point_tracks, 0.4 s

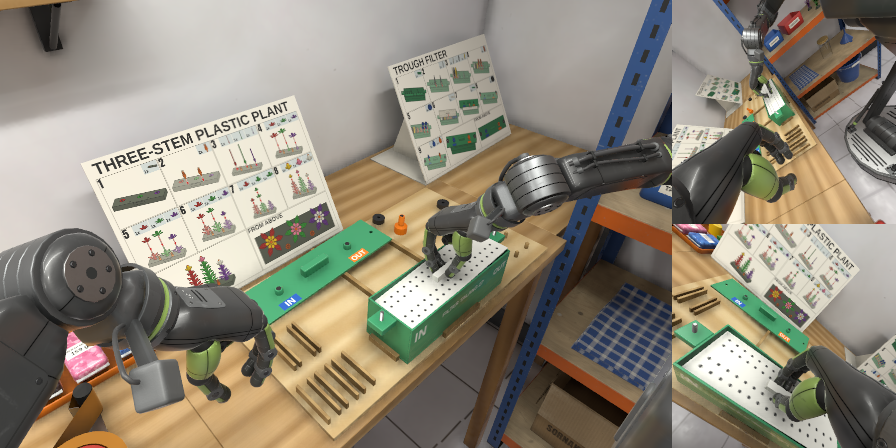R 180 72 764, 2 81 59, -71 -40 58, 7, tips 15 36 124, 24 58 125, 6 57 125, -10 43 56, -22 42 51. L -101 162 474, 1 81 59, -73 41 -54, 20, tips 15 -30 124, 24 -64 126, 6 -65 126, -10 -40 66, -21 -39 60. Base. Camera 614, 0 -80 -60
0: (452.7, 206.4, 0.694)
1: (450.1, 270.1, 0.757)
2: (436.5, 262.8, 0.772)
3: (0.015, 0.036, 0.124)
4: (0.024, 0.058, 0.125)
5: (0.006, 0.057, 0.125)
6: (-0.010, 0.043, 0.056)
7: (-0.022, 0.042, 0.051)
10: (218.4, 297.1, 0.403)
11: (219.9, 391.4, 0.464)
12: (252.7, 368.6, 0.485)
13: (0.015, -0.030, 0.124)
14: (0.024, -0.064, 0.126)
15: (0.006, -0.065, 0.126)
16: (-0.010, -0.040, 0.066)
17: (-0.021, -0.039, 0.060)
base: (0.000, 0.000, 0.000)

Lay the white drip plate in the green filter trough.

0: (451.8, 211.6, 0.699)
1: (447.5, 273.6, 0.764)
2: (437.4, 268.1, 0.775)
3: (0.017, 0.056, 0.117)
4: (0.022, 0.049, 0.122)
5: (0.005, 0.047, 0.120)
6: (-0.010, 0.044, 0.056)
7: (-0.021, 0.041, 0.051)
10: (218.6, 297.1, 0.403)
11: (220.1, 391.4, 0.463)
12: (252.7, 368.7, 0.485)
13: (0.015, -0.029, 0.124)
14: (0.024, -0.063, 0.126)
